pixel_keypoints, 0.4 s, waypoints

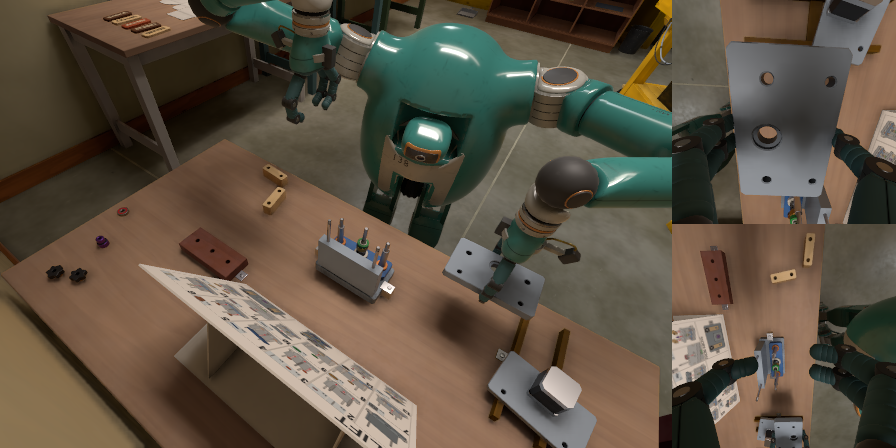R -49 -215 639, -6 65 76, 55 -61 57, 50, tips 0 -34 131, 12 33 132, -12 33 132. L 303 97 630, -6 66 75, -56 60 -57, 94, tips 0 57 145, 12 -55 147, -12 -55 146. Base. Camera 682, 6 -65 -75

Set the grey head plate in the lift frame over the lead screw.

R474237500462347497485322503i500501500m500500500 L641446467606542478625493466t500464496i500529498m500531498 B500500500
